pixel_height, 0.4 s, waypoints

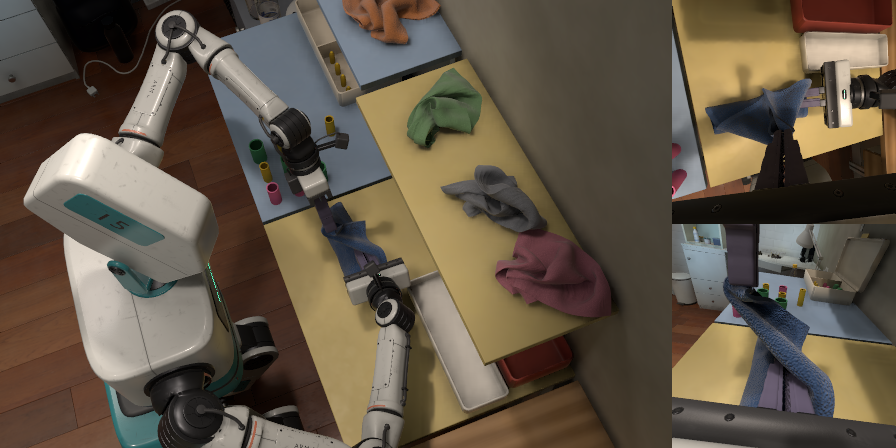R -74 1460 721, -29 44 85, 95 0 32, 4. L -130 1348 714, 19 94 -29, 34 -34 -88, 3. Base. Camera 1515, -8 88 47, 100 9 0

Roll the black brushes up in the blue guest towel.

R358243054501500501502 L319232145499503505497 B500500500
